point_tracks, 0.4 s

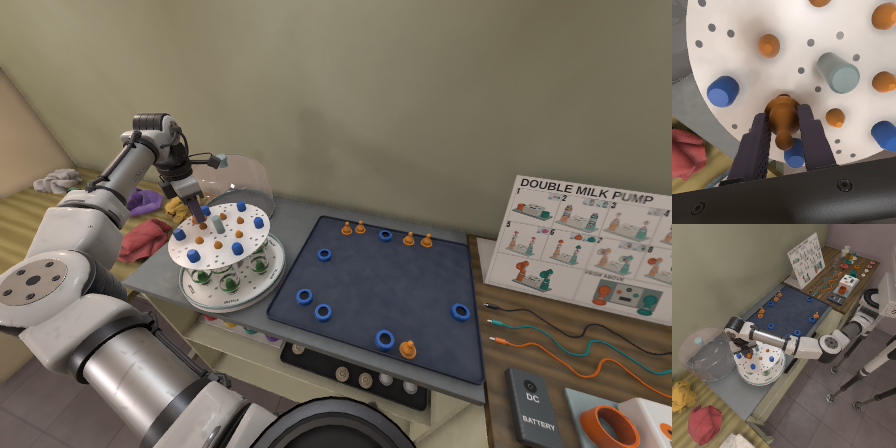R -368 -25 659, 0 75 66, 68 49 -55, 26. Base. Camera 626, 0 -75 -66
0: (177.6, 173.9, 0.579)
1: (193.4, 209.7, 0.671)
2: (199.8, 217.7, 0.646)
base: (0.000, 0.000, 0.000)

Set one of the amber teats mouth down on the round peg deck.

0: (182.1, 181.6, 0.594)
1: (197.1, 215.8, 0.686)
2: (203.1, 223.4, 0.662)
